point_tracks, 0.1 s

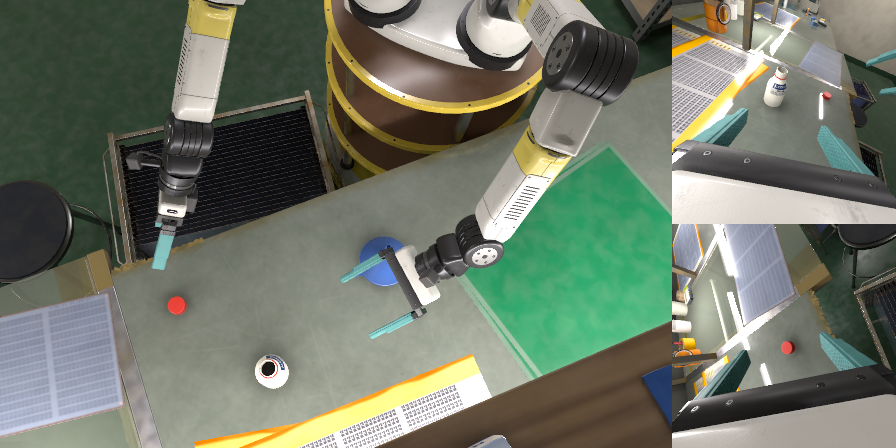R -350 35 1245, -35 73 58, -16 -66 74, 110. L 51 157 1213, -78 49 39, -46 -87 17, 110. Camera 1370, 0 -30 -95
0: (171.5, 195.0, 1.175)
1: (158.0, 263.8, 1.197)
2: (161.2, 219.4, 1.292)
10: (412.5, 275.9, 1.166)
11: (345.8, 274.2, 1.224)
12: (376.9, 334.0, 1.202)

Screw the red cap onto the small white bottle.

0: (172.3, 225.0, 1.178)
1: (167.3, 283.9, 1.229)
2: (157.9, 246.9, 1.284)
10: (389.2, 295.5, 1.178)
11: (325.2, 293.2, 1.239)
12: (354.8, 353.1, 1.212)
